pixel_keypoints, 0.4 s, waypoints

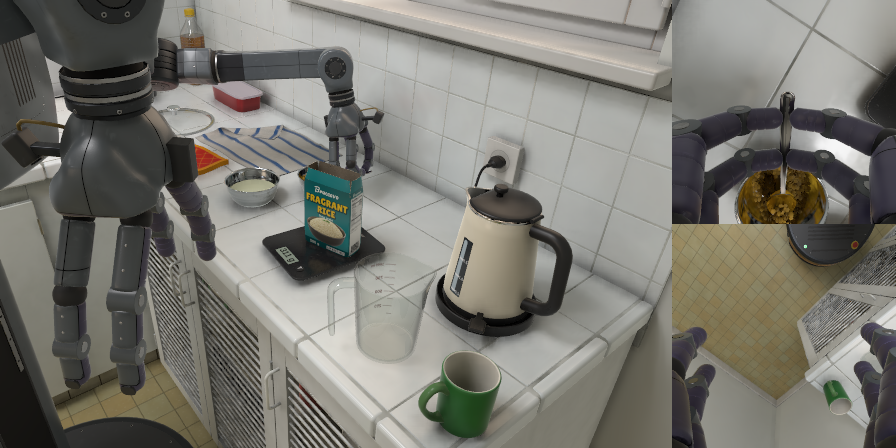R -167 66 484, -2 85 52, 12 -51 85, 151, tips 22 -87 176, 22 87 176, -22 87 176, -22 -87 176. L 49 -117 1313, 19 90 40, -39 44 -81, 5, tips 22 14 155, 22 -11 155, -22 -10 156, -22 12 156. Camera 646, 2 -85 -52

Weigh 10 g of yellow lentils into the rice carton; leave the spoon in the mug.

R291430499269713499349531499t500500500i500500500m500500500r500500500 L529347462526422474529418469t500497498i500504498m500503498r500497498
